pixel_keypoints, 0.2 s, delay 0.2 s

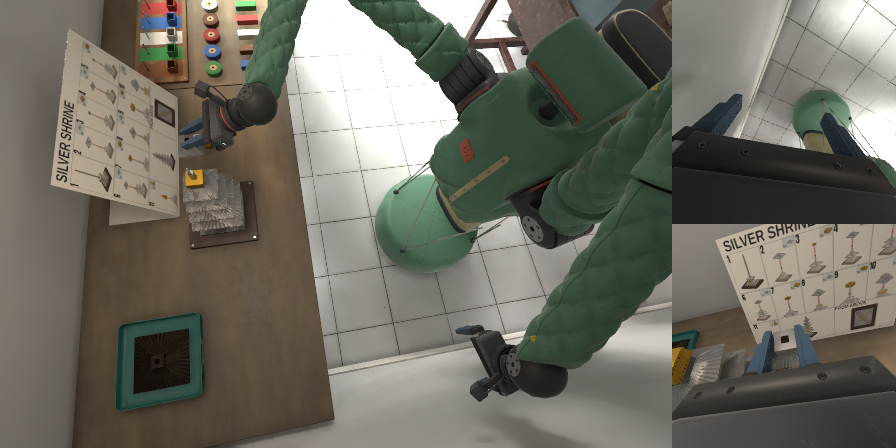R -362 -208 735, -91 26 33, -17 -94 28, 29. L 327 312 720, -8 30 95, -38 -89 25, 110. Base. Camera 880, 9 -30 -95

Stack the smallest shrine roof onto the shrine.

R388326353343365366343352356 L666704500 B500500500
